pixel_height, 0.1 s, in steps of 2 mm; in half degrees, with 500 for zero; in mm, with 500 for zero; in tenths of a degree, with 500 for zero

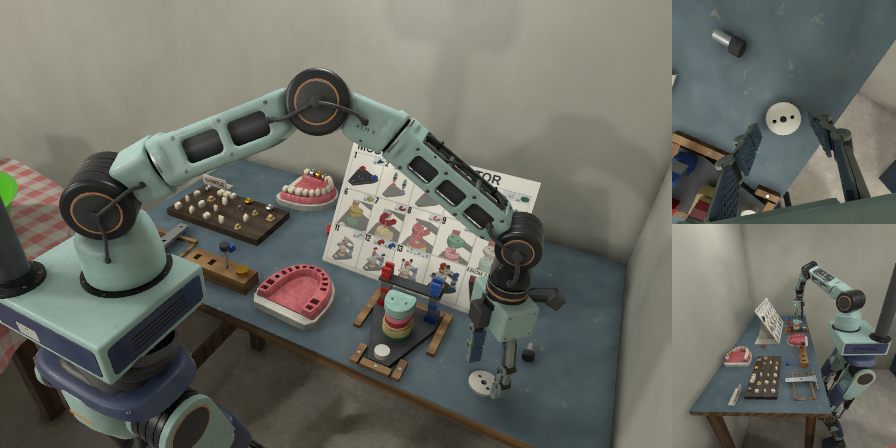R 274 704 586, 0 100 -1, 28 -1 -96, 70. Base. Camera 1586, 1 56 83, 100 -1 0

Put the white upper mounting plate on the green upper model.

R485375432500501500500 B500500500
